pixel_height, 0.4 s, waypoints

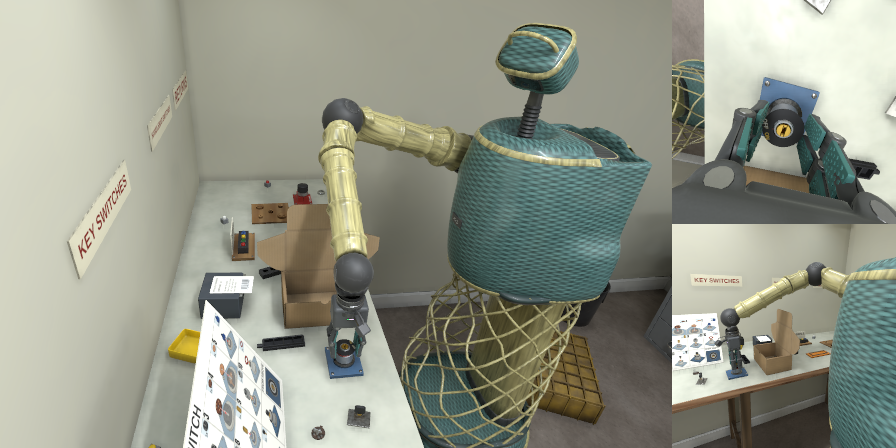R 65 787 766, -1 100 5, -99 0 -12, 49. Base. Camera 850, 3 50 86, 100 -5 0

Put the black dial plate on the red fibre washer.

R344346057494500499496 B500500500
